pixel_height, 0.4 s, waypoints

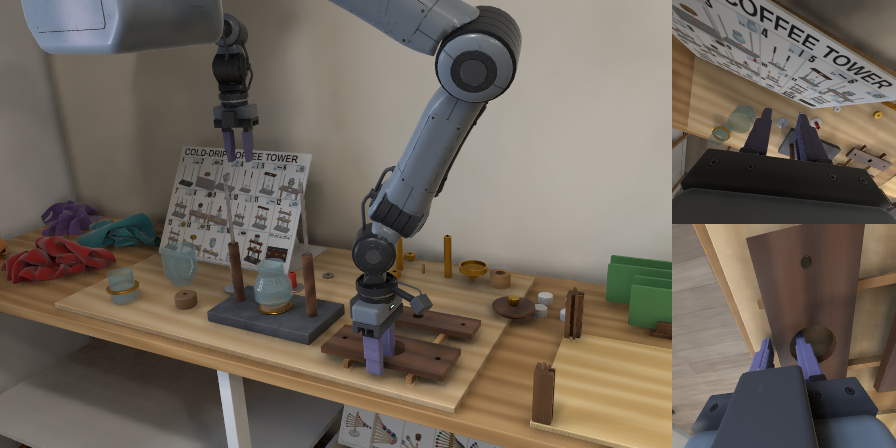R 39 579 943, 0 100 0, 50 0 87, 34. L -252 323 1479, -1 100 -1, 97 1 -26, 35. Base. Camera 611, -2 33 95, 100 7 0

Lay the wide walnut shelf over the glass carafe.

R380360032500500500466 L239155287 B500500500
